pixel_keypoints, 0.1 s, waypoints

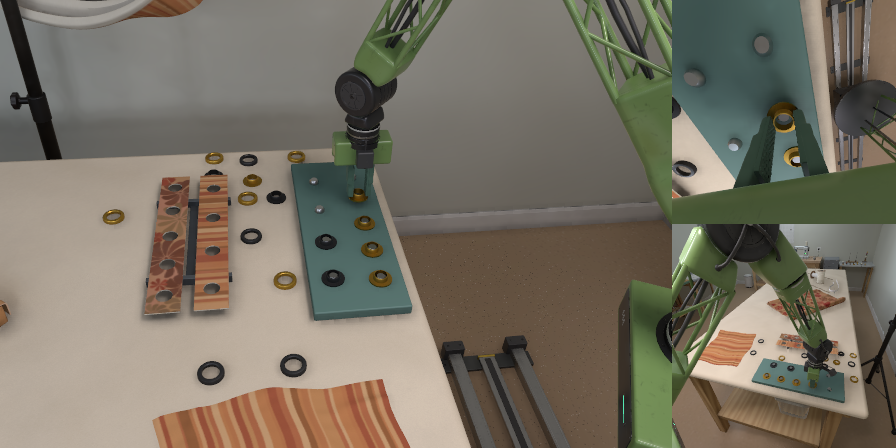R 46 -61 1281, -4 78 62, 99 -5 13, 25. Base. Camera 784, 4 -78 -62

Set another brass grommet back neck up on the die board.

R525385504513459504529459503 B500500500
